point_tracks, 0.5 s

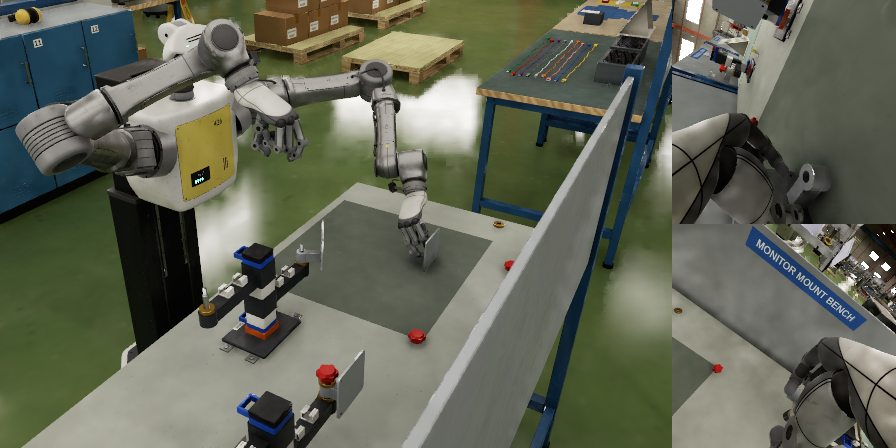R -111 -129 1221, -1 87 49, 86 26 -44, 22, tips 15 24 122, 17 78 123, 7 47 80, -11 43 71. L 230 64 1700, 41 89 20, 48 -40 78, 20, tips 14 -25 134, 17 -77 135, 7 -47 80, -11 -43 71. Base. Camera 940, 1 -87 -50
0: (275.5, 95.7, 1.162)
1: (268.7, 153.7, 1.230)
2: (286.8, 158.3, 1.212)
3: (0.015, 0.024, 0.122)
4: (0.017, 0.078, 0.123)
5: (0.007, 0.047, 0.080)
6: (-0.011, 0.043, 0.071)
10: (402.9, 207.0, 1.676)
11: (423.2, 243.7, 1.715)
12: (417.5, 250.1, 1.684)
13: (0.014, -0.025, 0.134)
14: (0.017, -0.077, 0.135)
15: (0.007, -0.047, 0.080)
16: (-0.011, -0.043, 0.071)
base: (0.000, 0.000, 0.000)

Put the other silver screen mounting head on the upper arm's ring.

0: (275.8, 95.8, 1.162)
1: (269.1, 153.7, 1.230)
2: (286.9, 158.3, 1.212)
3: (0.016, 0.024, 0.122)
6: (-0.011, 0.043, 0.070)
10: (402.6, 213.5, 1.686)
11: (422.9, 249.8, 1.725)
12: (417.1, 256.4, 1.693)
15: (0.006, -0.047, 0.079)
